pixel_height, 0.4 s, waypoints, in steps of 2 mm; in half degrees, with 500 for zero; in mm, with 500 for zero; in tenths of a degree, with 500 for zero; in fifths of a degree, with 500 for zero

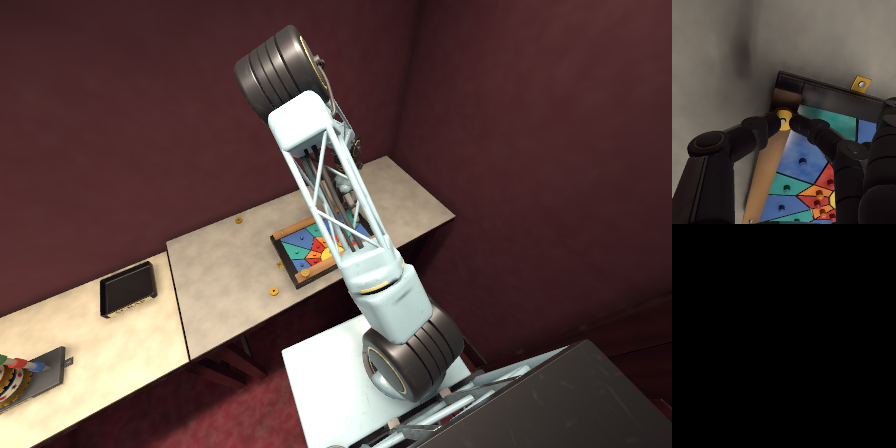R 32 784 736, 0 100 0, 68 0 -74, 8, tips 0 -16 172, 30 113 167, 0 16 175, -30 108 169. Base. Head -24 52. Camera 1706, 0 79 62, 100 0 0

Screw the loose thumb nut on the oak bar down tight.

R338199467500464501534t500483503i500509492m500515503r500516488 B500500500
